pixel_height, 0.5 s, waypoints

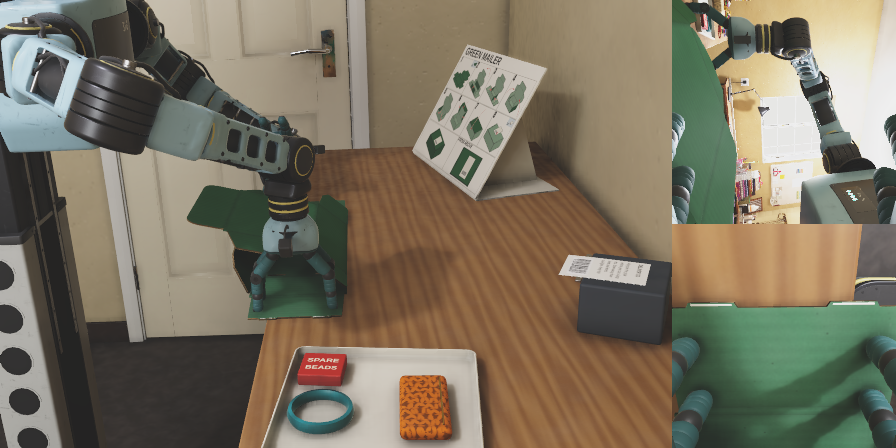R -87 517 1099, 0 100 0, -100 0 2, 97, tips 18 -57 132, 19 56 132, -19 56 132, -19 -55 132. L -136 387 1460, -2 -18 -98, 0 -98 18, 112, tips 18 66 131, 19 -66 131, -19 -66 131, -19 66 131. Base. Camera 534, -2 34 94, 100 5 0

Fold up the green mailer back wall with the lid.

R294301007500500500503t500499499i500502500m500502499r500496499 L314119211501491501500i500500501m500494497r500499500 B500500500
